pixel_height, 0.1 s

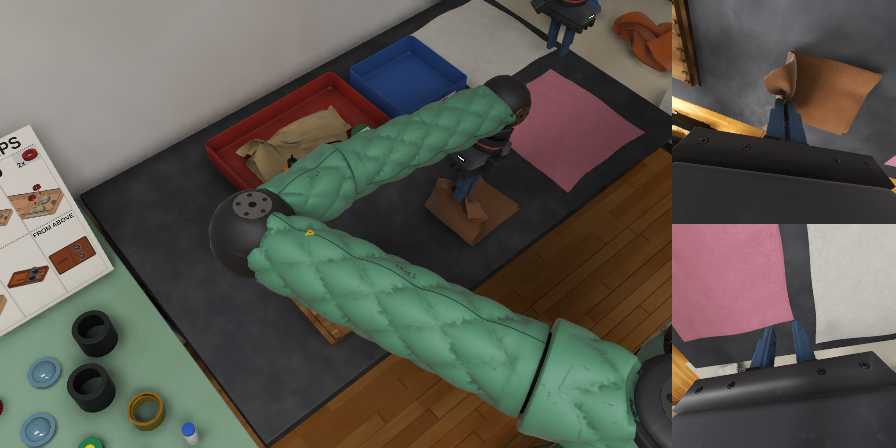R 491 1006 1220, 3 100 -4, -62 4 78, 24. L 234 1007 804, -21 96 -16, 75 27 60, 4. Base. Camera 1091, 0 81 59, 100 0 0

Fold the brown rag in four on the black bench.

R557045086 L466190081496500505496 B500500500
